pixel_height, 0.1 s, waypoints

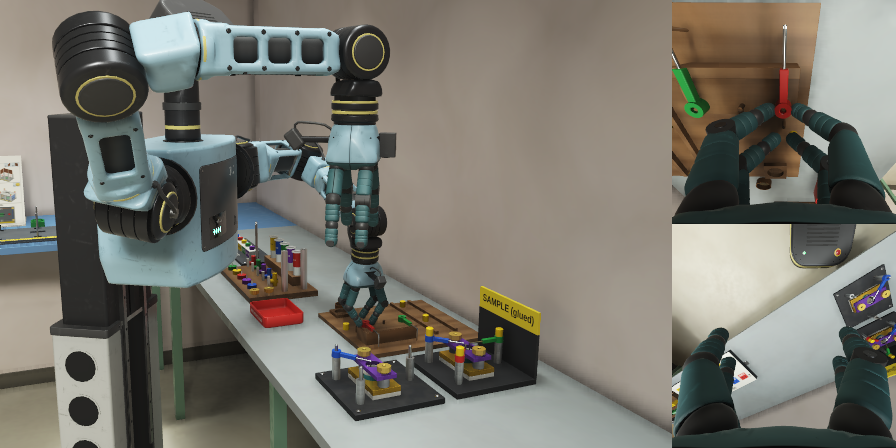R 24 185 893, 0 100 0, 16 0 99, 112, tips 19 -66 131, 19 66 131, -19 66 131, -19 -66 131. L 60 511 1473, -3 99 10, -92 1 -38, 14, tips 19 14 131, 19 -16 131, -19 -11 130, -19 10 130. Base. Camera 566, 0 20 98, 100 -1 0

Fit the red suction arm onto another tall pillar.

R352225381 L361315057500500502486t500489496i500517493m500513494r500486493 B500500500
